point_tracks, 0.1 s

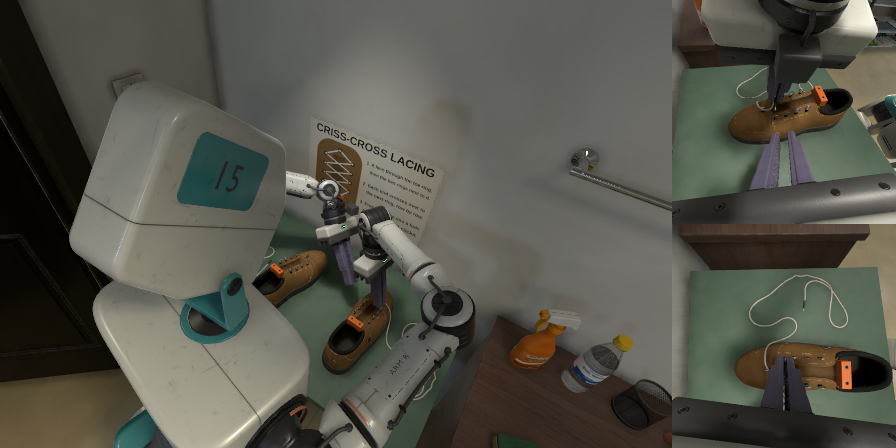R 117 209 981, 10 84 54, -69 44 -57, 4. L 43 156 1020, 26 96 10, -65 25 -72, 14. Base. Camera 924, 9 -72 -68
0: (376.6, 265.9, 0.917)
1: (381.0, 297.7, 0.988)
2: (375.6, 302.6, 0.974)
10: (339.3, 237.5, 1.008)
11: (346.5, 280.4, 1.008)
12: (353.9, 276.1, 1.032)
base: (0.000, 0.000, 0.000)

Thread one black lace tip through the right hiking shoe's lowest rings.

0: (375.0, 267.6, 0.924)
1: (378.8, 299.3, 0.994)
2: (374.1, 303.5, 0.983)
10: (340.0, 238.4, 1.009)
11: (347.2, 281.3, 1.009)
12: (354.6, 276.9, 1.033)
base: (0.000, 0.000, 0.001)
